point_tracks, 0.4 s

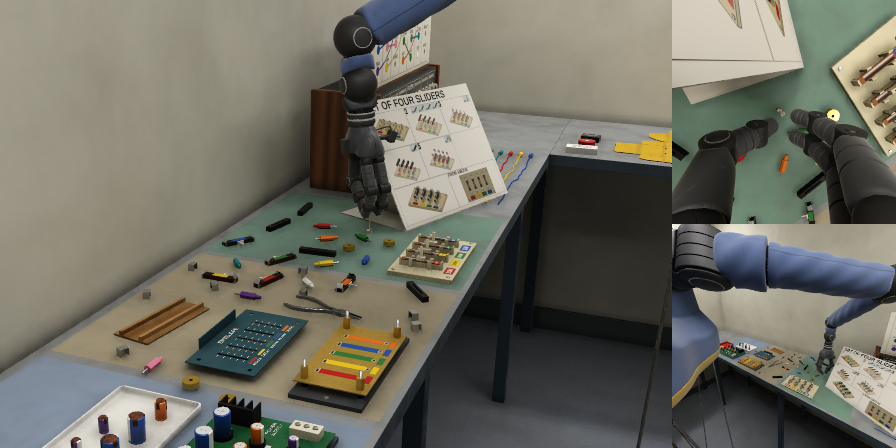R 67 -40 1847, 8 96 28, 45 22 -87, 14, tips 0 -19 177, 15 17 178, -15 17 178. Base. Camera 1465, 2 -95 -32
0: (362.4, 150.2, 1.813)
1: (362.5, 203.0, 1.861)
2: (369.9, 206.1, 1.832)
3: (0.000, -0.019, 0.177)
4: (0.015, 0.017, 0.178)
5: (-0.015, 0.017, 0.178)
base: (0.000, 0.000, 0.000)

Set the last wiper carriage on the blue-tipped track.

0: (362.1, 155.3, 1.817)
1: (361.8, 207.8, 1.866)
2: (369.4, 211.1, 1.837)
